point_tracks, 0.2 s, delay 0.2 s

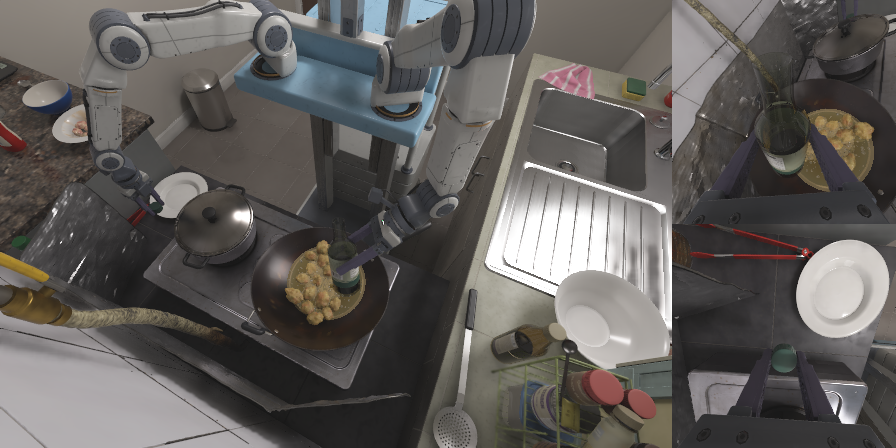R -589 -55 1006, 1 51 86, 45 -77 45, 33. L 13 77 695, -77 54 35, -3 -58 82, 64. Camera 1674, -1 -51 -86
0: (133.7, 183.5, 0.903)
1: (148.8, 212.4, 0.994)
2: (160.4, 200.3, 1.018)
10: (384.8, 229.0, 0.652)
11: (340.2, 245.3, 0.729)
12: (341.8, 270.3, 0.661)

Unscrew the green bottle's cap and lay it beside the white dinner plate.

0: (153.5, 204.7, 1.000)
1: (166.4, 228.3, 1.093)
2: (174.7, 219.0, 1.112)
10: (368.2, 241.9, 0.634)
11: (327.7, 264.9, 0.706)
12: (321.6, 280.9, 0.637)
